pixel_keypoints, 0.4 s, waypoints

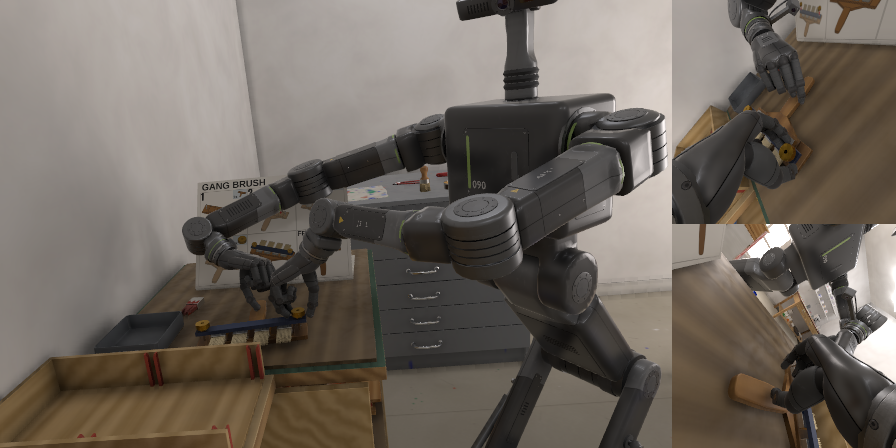R -156 173 1095, 32 93 -17, 90 -36 -25, 20, tips 15 23 124, 15 71 125, 6 43 74, -10 40 66, -22 39 60. L -76 175 994, 10 96 25, 93 -1 -36, 33, tips 15 -23 124, 24 -71 125, 7 -71 126, -10 -41 64, -21 -39 56. Base. Camera 473, -10 -96 -25

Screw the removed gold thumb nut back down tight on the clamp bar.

R414543502420623504440612500t503485501i500500500m500500500r500500500l500500500 L454543500474621521447633478t500500500i501500500m500500500r500500501l501500503 B500500500
